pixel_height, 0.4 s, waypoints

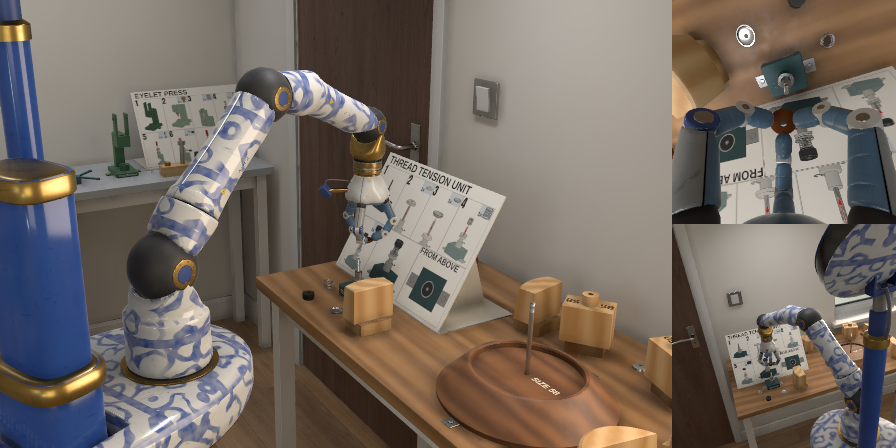R 65 585 1613, 0 100 0, 33 0 94, 22, tips 0 -20 132, 17 9 133, -16 9 133. Base. Camera 719, 0 32 95, 100 0 0

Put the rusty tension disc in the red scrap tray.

R382222173499557500485t500503499i496498497m504498497 B500500500
